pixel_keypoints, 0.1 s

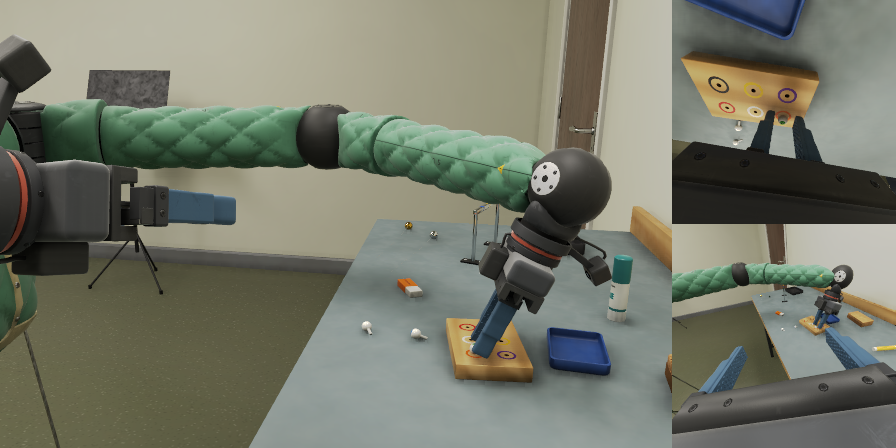R -137 -9 481, 51 3 86, 86 -1 -51, 110. L 179 141 746, -39 87 29, -17 24 -96, 27. Camera 359, 0 -97 -25

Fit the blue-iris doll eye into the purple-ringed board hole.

R181467500271484500390477500 L685519499645664495643639501
